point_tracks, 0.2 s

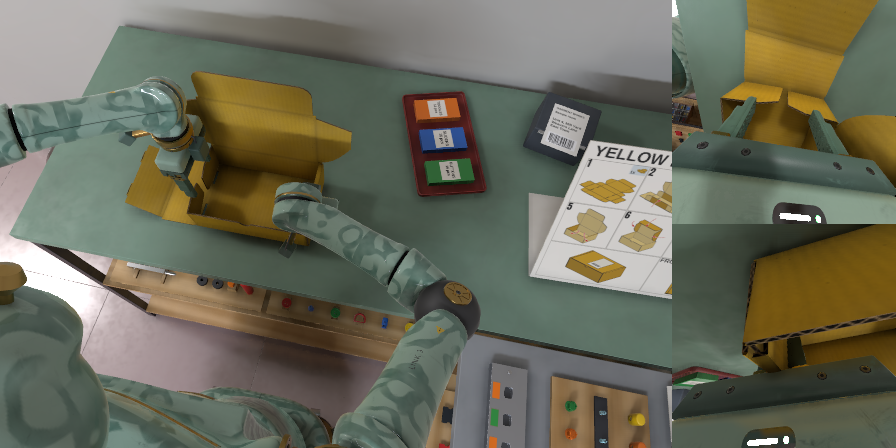R -44 -38 979, 10 -6 99, -98 -18 8, 10. L -277 -100 936, 4 44 90, 20 -89 42, 75. Base. Camera 903, 0 -40 -92
0: (305.0, 206.1, 0.860)
1: (321.1, 206.0, 0.978)
2: (307.2, 203.5, 0.980)
10: (175.8, 136.9, 0.828)
11: (204.1, 153.4, 0.956)
12: (188.7, 193.2, 0.916)
base: (0.000, 0.000, 0.000)

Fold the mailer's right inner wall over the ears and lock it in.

0: (303.0, 210.5, 0.879)
1: (323.7, 209.1, 0.994)
2: (310.8, 207.3, 0.999)
10: (178.1, 140.0, 0.840)
11: (205.5, 156.4, 0.968)
12: (189.9, 196.2, 0.926)
